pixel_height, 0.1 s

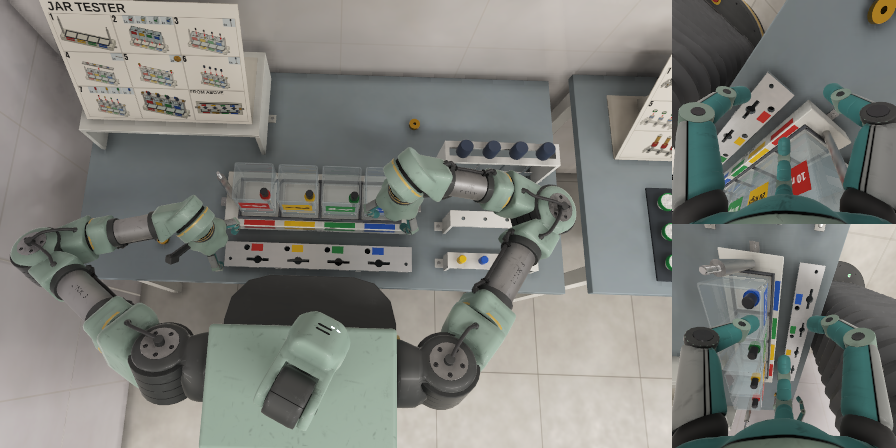R 131 1029 282, 0 100 0, -43 0 -90, 61, tips 0 -40 147, 33 19 147, -32 19 147. L -282 1161 238, 0 100 -1, -94 0 34, 88, tips 0 57 147, 43 -25 147, -43 -25 146. Base. Camera 1283, 0 97 24, 100 0 0

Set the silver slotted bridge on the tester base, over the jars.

R391232216500559500533t500485500i515508500m485509500 L234250068501466500505t500498500i505498500m495498500 B500500500
